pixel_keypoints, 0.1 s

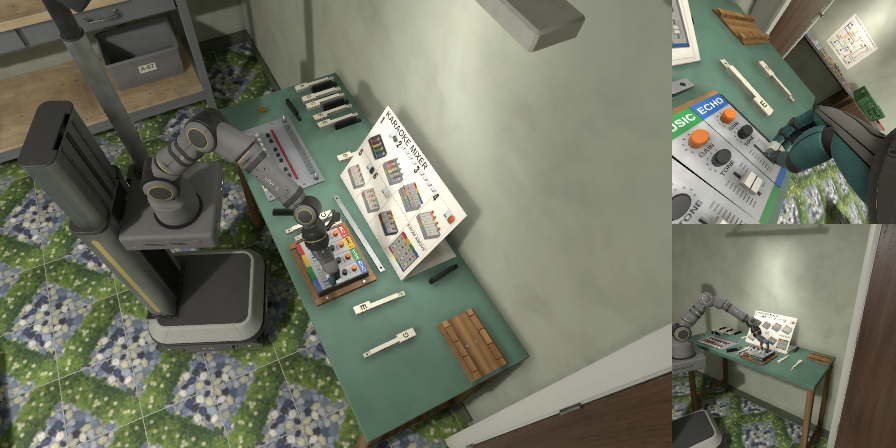R -15 141 1277, 0 51 86, 43 78 -46, 8, tips 13 29 104, 19 50 105, 5 50 105. Base. Camera 1247, 1 -51 -86

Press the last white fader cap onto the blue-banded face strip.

R493545500492570499495578502t502521491i499489496m500490495
